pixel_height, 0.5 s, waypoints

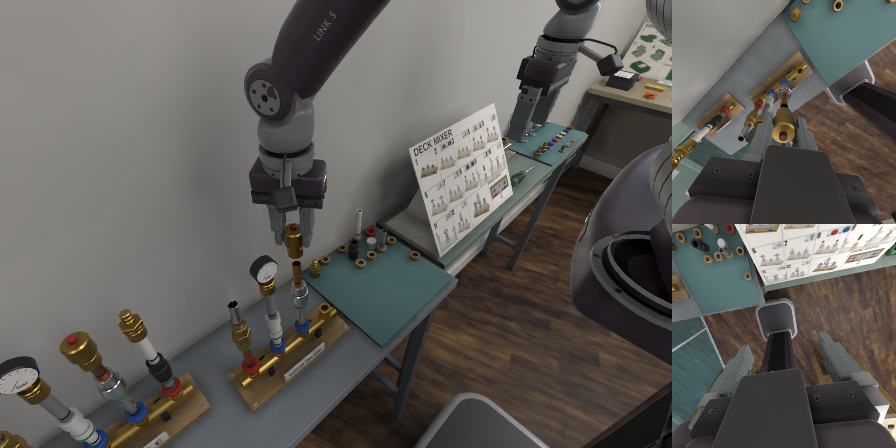R 373 294 637, 0 100 0, 72 0 69, 94. L -61 365 398, -1 100 0, 99 1 -11, 31. Base. Camera 677, 1 65 76, 100 -1 0

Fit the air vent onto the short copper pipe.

R527124383 L294245289501500499469 B500500500
